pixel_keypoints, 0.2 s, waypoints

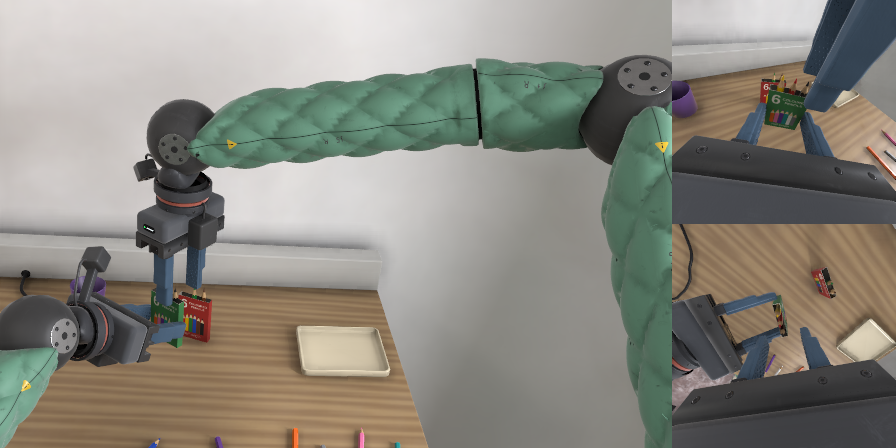R -203 81 991, -13 88 46, 53 -33 78, 45. L -234 129 1015, 44 4 90, 84 34 -42, 48. Camera 697, 13 -88 -46

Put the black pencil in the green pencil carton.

R348427479327568480361540481 L260654500342658501306629499
